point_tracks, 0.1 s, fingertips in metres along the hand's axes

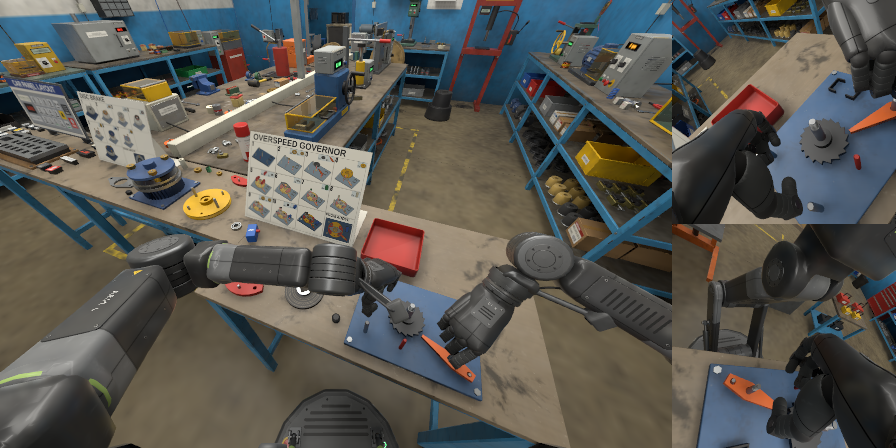R 242 239 438, -2 69 72, -76 46 -46, 20, tips 16 23 107, 17 71 108, 6 44 74, -10 40 66, -21 39 60. L 103 171 502, 12 77 63, -69 52 -50, 26, tips 16 -19 106, 16 -76 107, 6 -44 74, -10 -40 66, -21 -39 60. Base. Head 0 45. Camera 577, 0 -71 -71
0: (490.8, 322.4, 0.352)
1: (463.7, 338.3, 0.447)
2: (453.4, 352.6, 0.429)
3 thumb: (0.016, 0.023, 0.107)
4 index: (0.017, 0.071, 0.108)
5 middle: (0.006, 0.044, 0.074)
6 ring: (-0.010, 0.040, 0.066)
7 little: (-0.021, 0.039, 0.060)
10: (381.2, 264.2, 0.427)
11: (374.5, 306.5, 0.491)
12: (386.8, 292.3, 0.514)
13 thumb: (0.016, -0.019, 0.106)
14 index: (0.016, -0.076, 0.107)
15 middle: (0.006, -0.044, 0.074)
16 ring: (-0.010, -0.040, 0.066)
17 little: (-0.021, -0.039, 0.060)
base: (0.000, 0.000, 0.000)
head: (-0.001, 0.786)

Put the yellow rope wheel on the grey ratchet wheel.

0: (491.0, 322.4, 0.352)
1: (463.8, 338.3, 0.447)
2: (453.6, 352.5, 0.429)
6 ring: (-0.010, 0.041, 0.066)
7 little: (-0.021, 0.039, 0.059)
10: (381.3, 264.2, 0.427)
11: (374.7, 306.4, 0.491)
12: (386.9, 292.3, 0.514)
base: (0.000, 0.001, -0.002)
